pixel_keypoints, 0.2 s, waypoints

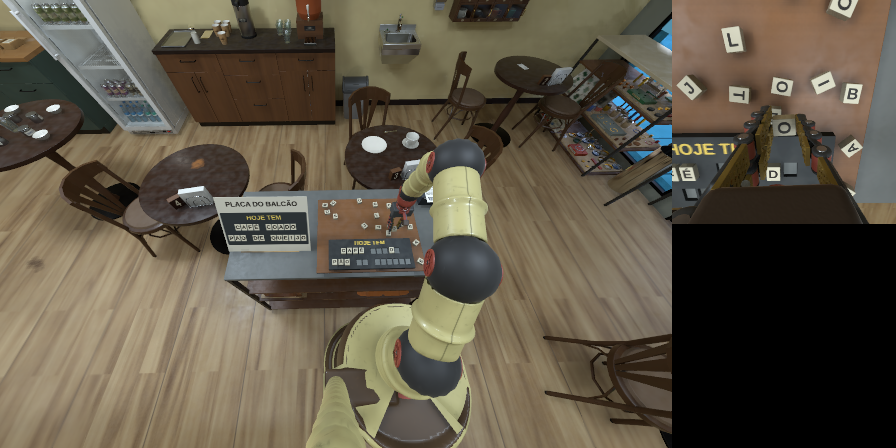R 295 9 1135, 0 50 86, 100 -5 3, 30. Base. Head -2 59. Camera 1069, 0 -51 -86

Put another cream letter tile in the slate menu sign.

R565491485555508490562511482 B500500500 E499500
